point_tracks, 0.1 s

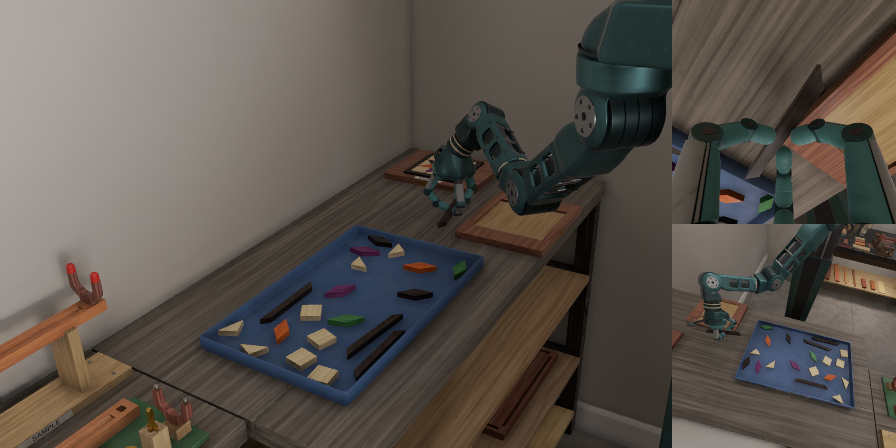R 277 -30 1740, 6 90 43, 92 12 -38, 19, tips 0 -19 136, 15 9 136, -15 8 137. Base. Camera 791, -5 -90 -43
0: (453.0, 162.8, 1.689)
1: (444.5, 209.5, 1.748)
2: (460.8, 211.4, 1.733)
3: (0.000, -0.019, 0.136)
4: (0.015, 0.009, 0.136)
5: (-0.015, 0.008, 0.137)
base: (0.000, 0.000, 0.000)

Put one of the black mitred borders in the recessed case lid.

0: (466.7, 161.1, 1.703)
1: (460.8, 207.4, 1.761)
2: (470.4, 209.2, 1.749)
3: (0.000, -0.017, 0.135)
4: (0.014, 0.007, 0.135)
5: (-0.014, 0.006, 0.136)
